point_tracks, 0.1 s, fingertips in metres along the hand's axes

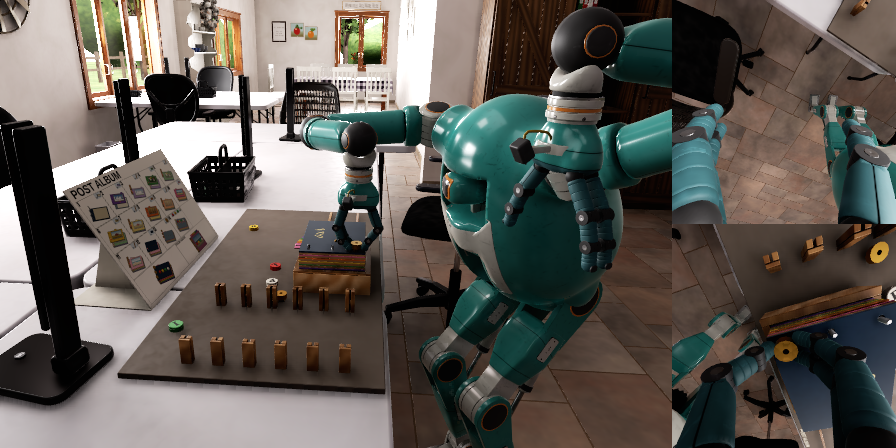R 48 44 1032, 0 94 35, -95 -11 28, 17, tips 0 -17 145, 12 17 146, -12 17 146. L 279 14 599, -1 94 35, -35 -34 88, 126, tips 0 75 145, 12 -74 147, -12 -74 147. Base. Camera 1275, 1 -94 -35
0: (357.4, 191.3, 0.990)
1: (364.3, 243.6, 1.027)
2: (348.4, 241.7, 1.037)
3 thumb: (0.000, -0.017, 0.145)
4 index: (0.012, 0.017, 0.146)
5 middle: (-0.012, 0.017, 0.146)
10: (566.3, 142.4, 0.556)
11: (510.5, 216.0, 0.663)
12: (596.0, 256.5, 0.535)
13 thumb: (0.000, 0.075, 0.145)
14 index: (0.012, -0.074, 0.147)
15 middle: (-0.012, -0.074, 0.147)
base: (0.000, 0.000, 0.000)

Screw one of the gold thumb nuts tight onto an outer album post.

0: (357.6, 191.3, 0.990)
1: (359.9, 244.0, 1.024)
2: (352.8, 241.3, 1.039)
3 thumb: (0.000, -0.007, 0.141)
4 index: (0.012, 0.009, 0.144)
5 middle: (-0.012, 0.010, 0.144)
10: (566.2, 142.2, 0.557)
11: (510.5, 215.8, 0.663)
12: (595.9, 256.2, 0.535)
